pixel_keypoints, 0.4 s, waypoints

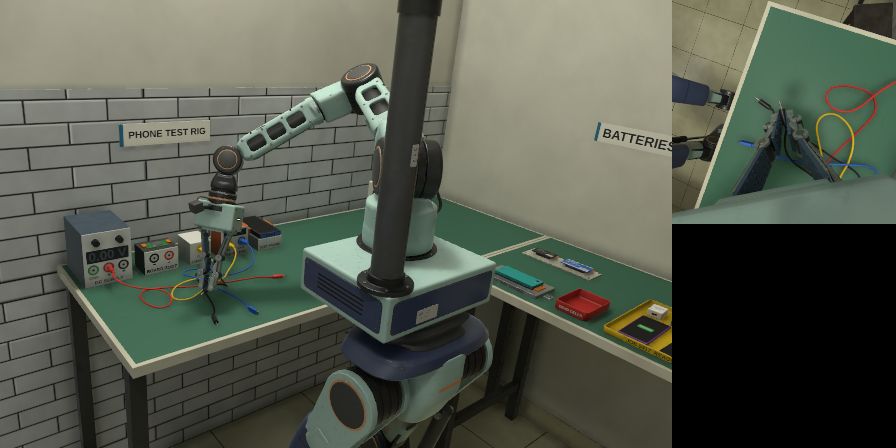R -292 131 1275, -17 99 2, -96 -17 23, 10. Base. Camera 657, 8 -94 -34

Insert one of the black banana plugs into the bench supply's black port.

R373500500361576503356571508
